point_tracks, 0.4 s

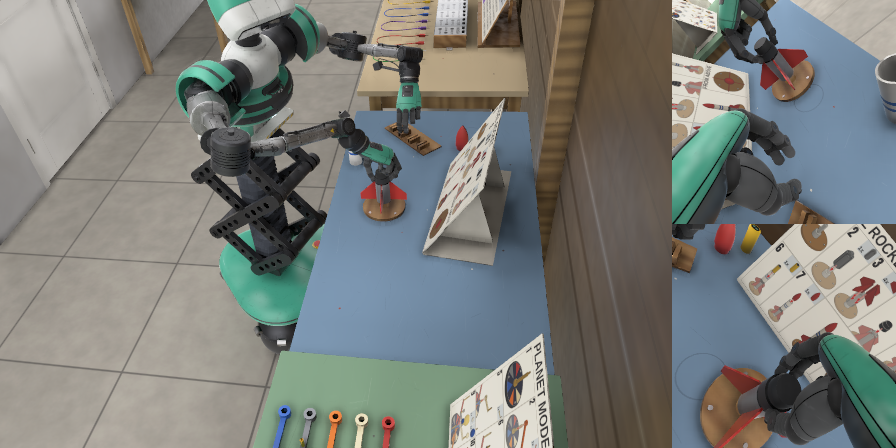R 134 -140 1743, 10 74 67, 99 -15 2, 34, tips 15 22 124, 23 72 125, 6 70 125, -10 43 56, -22 42 51. L 220 -316 1925, 10 74 67, 17 -67 72, 23, tips 15 -28 124, 24 -66 125, 6 -66 125, -10 -40 66, -22 -39 60. Base. Camera 1193, -10 -74 -67
0: (378.8, 141.1, 1.662)
1: (371.8, 176.4, 1.742)
2: (390.1, 173.7, 1.743)
3: (0.015, 0.022, 0.124)
4: (0.023, 0.072, 0.125)
5: (0.006, 0.070, 0.125)
6: (-0.010, 0.043, 0.056)
7: (-0.022, 0.042, 0.051)
10: (402.1, 92.2, 1.845)
11: (403.7, 121.4, 1.940)
12: (402.5, 128.8, 1.909)
13: (0.015, -0.028, 0.124)
14: (0.024, -0.066, 0.125)
15: (0.006, -0.066, 0.125)
16: (-0.010, -0.040, 0.066)
17: (-0.022, -0.039, 0.060)
base: (0.000, 0.000, 0.000)

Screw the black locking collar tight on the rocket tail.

0: (378.6, 140.8, 1.663)
1: (375.6, 172.6, 1.753)
2: (386.6, 177.0, 1.732)
3: (0.017, 0.037, 0.121)
4: (0.022, 0.064, 0.123)
5: (0.006, 0.062, 0.122)
10: (401.9, 92.0, 1.845)
11: (403.5, 121.2, 1.940)
12: (402.4, 128.7, 1.909)
13: (0.015, -0.027, 0.124)
17: (-0.021, -0.039, 0.060)
